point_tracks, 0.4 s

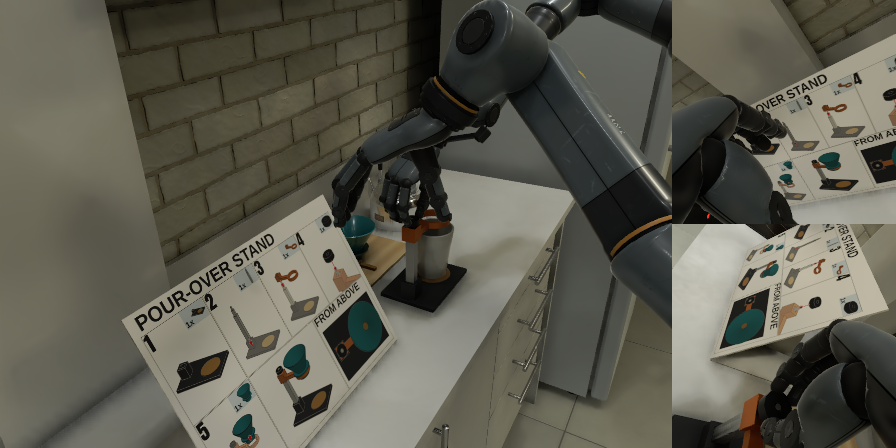R 145 -18 1020, 4 89 46, -79 31 -53, 22, tips 17 28 123, 25 67 125, 6 66 124, -14 62 121. L 71 -18 654, 5 89 45, 97 6 -23, 96, tips 17 13 122, 29 -106 123, 6 -107 125, -18 -107 121. Base. Camera 1466, -5 -89 -45
0: (412.7, 154.0, 0.965)
1: (418.8, 210.2, 1.031)
2: (403.1, 216.8, 1.009)
3: (0.017, 0.028, 0.123)
4: (0.025, 0.067, 0.125)
5: (0.006, 0.066, 0.124)
6: (-0.014, 0.062, 0.121)
10: (392.8, 112.1, 0.600)
11: (441.1, 211.0, 0.641)
12: (346.9, 205.9, 0.668)
13: (0.017, 0.013, 0.122)
14: (0.029, -0.106, 0.123)
15: (0.006, -0.107, 0.125)
16: (-0.018, -0.107, 0.121)
base: (0.000, 0.000, 0.000)

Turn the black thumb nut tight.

0: (412.8, 154.2, 0.964)
1: (418.2, 212.8, 1.021)
2: (404.6, 214.7, 1.017)
3: (0.018, 0.038, 0.121)
4: (0.024, 0.059, 0.123)
5: (0.006, 0.064, 0.123)
10: (392.4, 112.1, 0.600)
11: (440.8, 211.0, 0.641)
12: (346.5, 205.8, 0.668)
